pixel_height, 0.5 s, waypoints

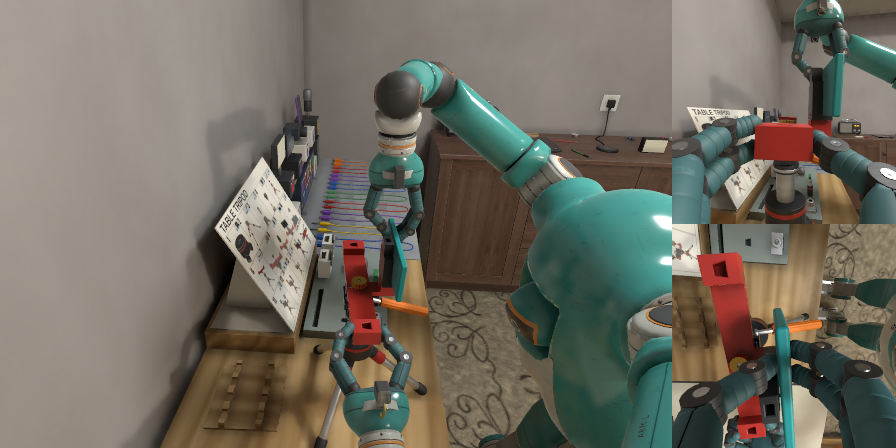R 106 380 692, 4 100 0, 100 -4 3, 4, tips 0 -11 145, 12 10 146, -12 10 146. L 53 471 525, -8 -34 94, 99 4 10, 35, tips 0 27 145, 12 -26 146, -12 -25 146. Base. Camera 747, 1 47 88, 100 -1 0

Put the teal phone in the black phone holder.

R392231364500500500496t500524486i500481490m500481490 L365334276500500500485t500465485i500529488m500528489 B500500500
